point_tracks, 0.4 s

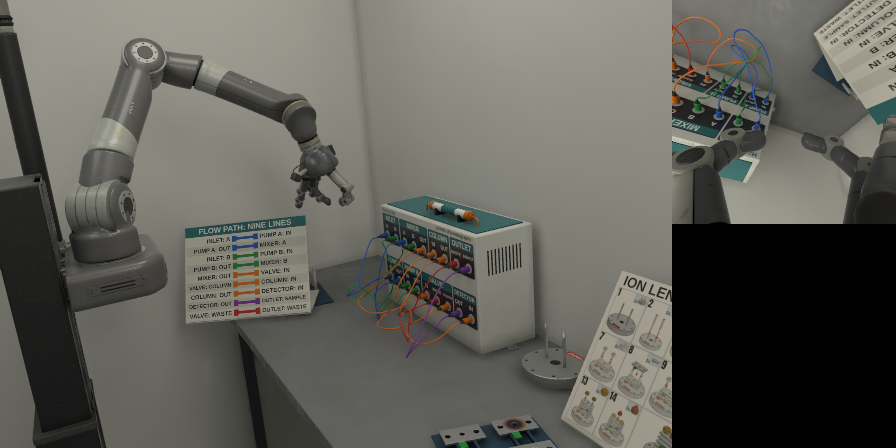R 0 -57 1734, 37 83 41, -68 -5 73, 42, tips 0 -34 158, 30 125 157, 0 32 160, -30 125 157. Base. Camera 689, -11 -96 -25
0: (318.5, 165.2, 1.685)
1: (342.7, 203.0, 1.711)
2: (327.5, 202.4, 1.756)
3: (0.000, -0.034, 0.158)
4: (0.030, 0.125, 0.157)
5: (0.000, 0.032, 0.160)
6: (-0.030, 0.125, 0.157)
base: (0.000, 0.000, 0.000)

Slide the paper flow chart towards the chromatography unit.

0: (302.0, 158.6, 1.706)
1: (320.9, 196.8, 1.753)
2: (300.5, 197.2, 1.774)
4: (0.030, 0.124, 0.157)
5: (0.000, 0.031, 0.160)
6: (-0.030, 0.124, 0.157)
